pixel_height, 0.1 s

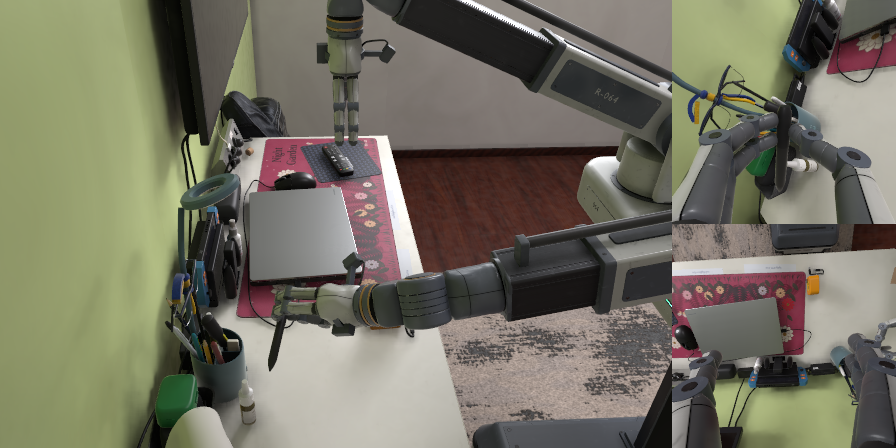R 15 428 968, 0 100 0, 4 0 -100, 126, tips 0 -75 146, 12 74 147, -12 74 147. L -73 632 691, -78 46 42, 60 74 30, 10, tips 0 13 144, 12 -13 146, -12 -14 146. Camera 820, 0 56 83, 100 0 0

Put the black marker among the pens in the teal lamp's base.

R343118392500500500500 L282304197512486502490t500493497i500506498m500506498
